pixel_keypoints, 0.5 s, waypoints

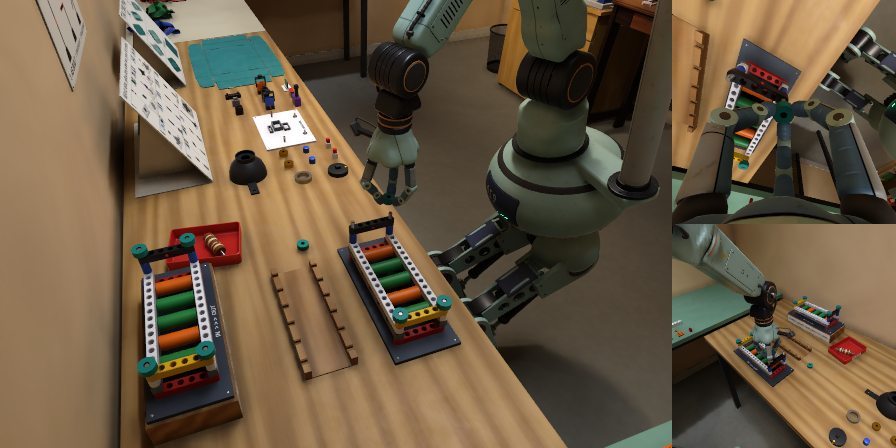R 105 -54 923, 2 77 64, 96 -20 21, 19, tips 0 -19 146, 16 9 146, -13 7 146. Base. Camera 683, -3 -77 -64

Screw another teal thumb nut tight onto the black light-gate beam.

R558387506550470506561465505t500515493i481488488m518490489
